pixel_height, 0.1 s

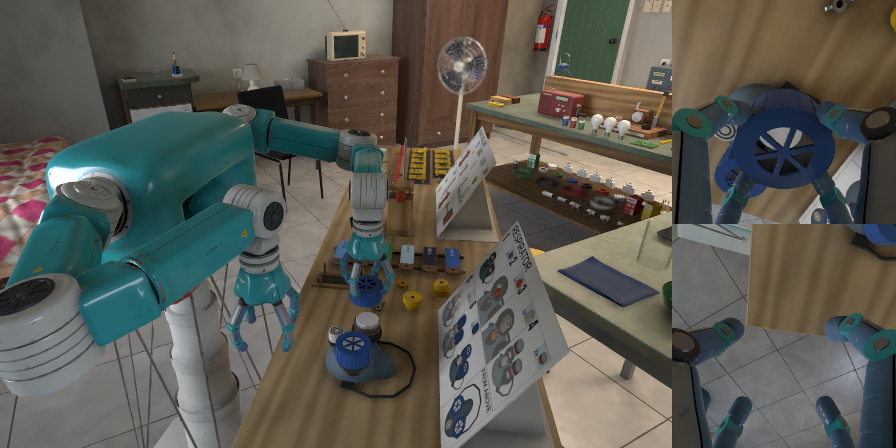R -121 481 593, 0 100 1, 68 1 -73, 79, tips 0 -46 123, 47 0 123, 0 46 123, -46 0 123. L 53 549 824, -1 100 -1, 52 1 86, 64, tips 0 39 123, 38 0 123, 0 -39 123, -39 0 123. Base. Camera 707, -1 44 90, 100 2 0

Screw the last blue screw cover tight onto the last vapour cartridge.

R267329226500500500499t500499500i500500500m500500500r501500500 L366294148499499500485t500490498i485500497m500515497r515500497 B500500500
